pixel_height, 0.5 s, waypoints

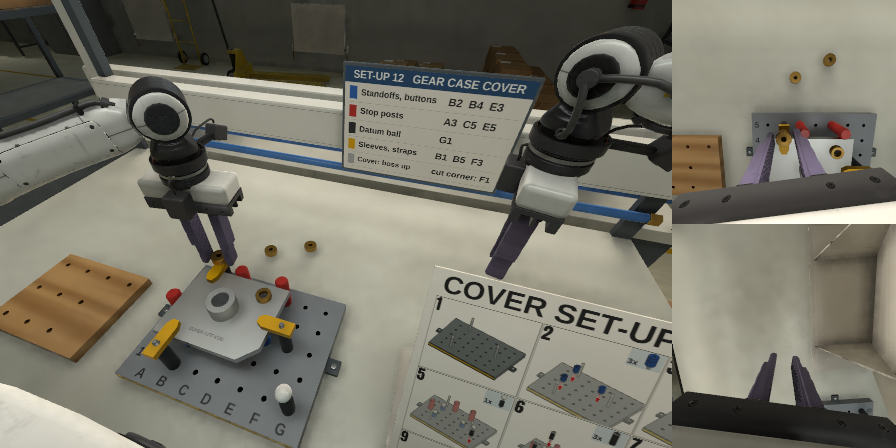R 242 332 286, 0 100 0, -51 0 -86, 27. L -208 391 349, 0 100 0, 99 0 -16, 35. Base. Camera 501, 0 67 74, 100 0 0

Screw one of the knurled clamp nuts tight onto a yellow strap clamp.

R498260168500500501500 L218254110500364500500 B500500500
